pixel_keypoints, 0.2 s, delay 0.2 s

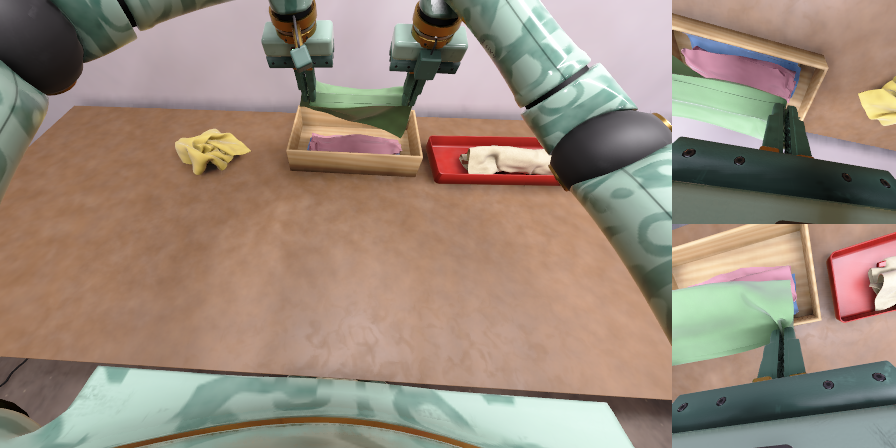R 147 -253 485, 0 32 95, 100 6 -2, 3. L -55 -266 493, 6 33 94, -100 -4 7, 4. Base. Camera 480, 0 -54 -84

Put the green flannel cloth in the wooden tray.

R591212566564297556578298555 L465206566469293556481293556 B500500500
